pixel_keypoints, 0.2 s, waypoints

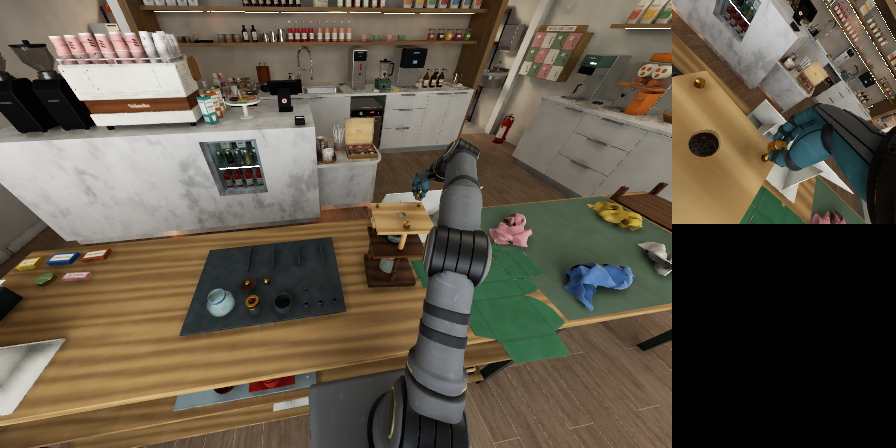R 278 -97 752, 0 75 66, -15 -65 74, 12, tips 12 27 104, 20 51 105, 6 52 105. Base. Head -9 41. Camera 1571, 0 -75 -66

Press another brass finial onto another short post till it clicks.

R594409504585461510583456498t501513496i499493498m500493497 B500500500 E501500
